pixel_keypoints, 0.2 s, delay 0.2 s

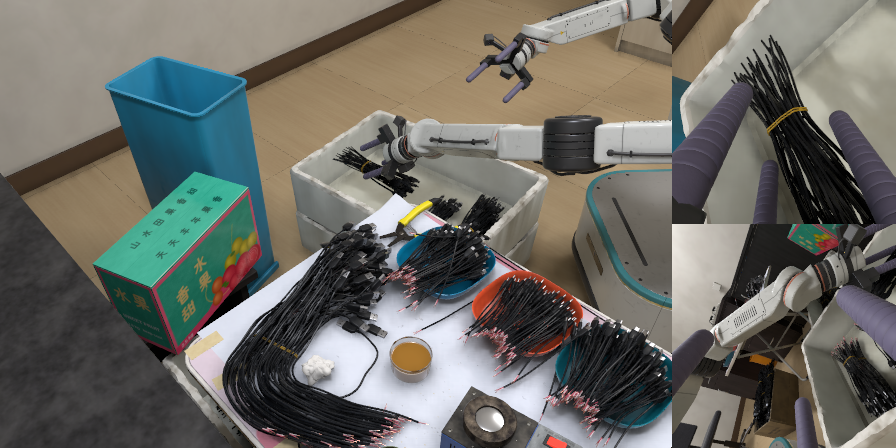R 409 -381 1561, -64 59 -50, -70 -18 69, 116. L 100 -172 1651, -53 15 83, 84 -3 54, 75. Camera 1284, -6 -75 -66

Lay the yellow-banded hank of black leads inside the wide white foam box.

R673271516675304517630302516 L561409516547424513523423517
